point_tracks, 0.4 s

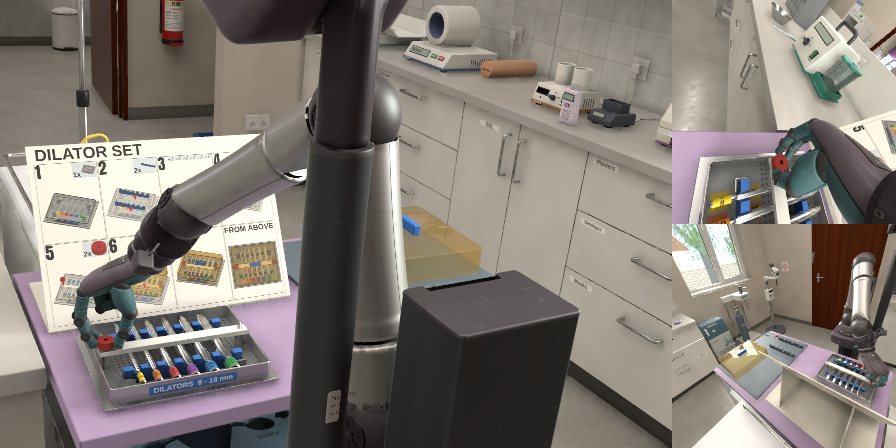R -334 166 1210, -8 93 36, -99 -12 9, 19, tips 14 29 124, 24 63 125, 6 63 124, -10 42 56, -22 42 51. Base. Camera 679, 8 -93 -36
0: (103.4, 262.1, 1.167)
1: (118.3, 339.0, 1.209)
2: (92.6, 335.6, 1.212)
3: (0.014, 0.029, 0.124)
4: (0.024, 0.063, 0.125)
5: (0.006, 0.063, 0.124)
6: (-0.010, 0.042, 0.056)
7: (-0.022, 0.042, 0.051)
base: (0.000, 0.000, 0.000)

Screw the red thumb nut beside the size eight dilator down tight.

0: (101.1, 260.5, 1.165)
1: (108.5, 338.4, 1.203)
2: (97.9, 332.6, 1.216)
3: (0.017, 0.040, 0.121)
4: (0.023, 0.058, 0.124)
5: (0.006, 0.059, 0.123)
6: (-0.011, 0.043, 0.056)
7: (-0.021, 0.041, 0.051)
